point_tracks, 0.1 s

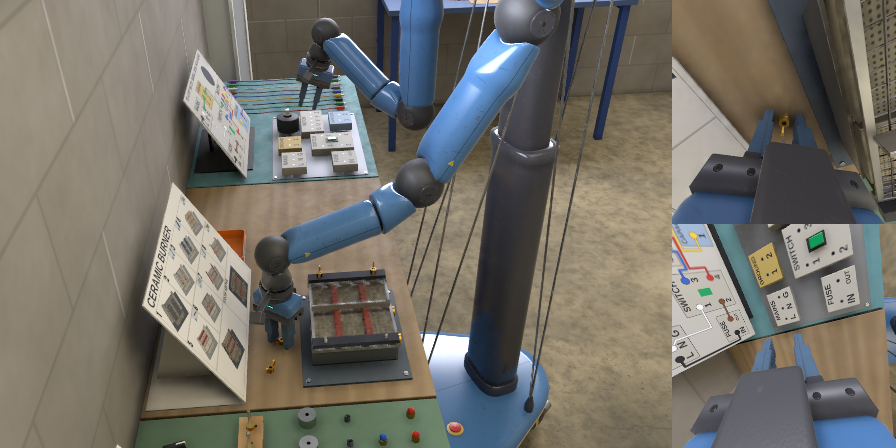R -79 -347 1937, -23 71 67, 97 24 7, 29. L -118 244 1447, 2 83 56, 85 28 -45, 30. Base. Camera 1841, -2 -83 -56
0: (316.2, 65.4, 1.857)
1: (299.0, 99.4, 1.935)
2: (315.7, 103.8, 1.939)
10: (276.2, 294.2, 1.380)
11: (289.6, 341.6, 1.436)
12: (270.4, 333.1, 1.458)
base: (0.000, 0.000, 0.000)

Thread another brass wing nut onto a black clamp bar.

10: (276.2, 293.9, 1.379)
11: (284.1, 338.9, 1.442)
12: (275.9, 335.3, 1.452)
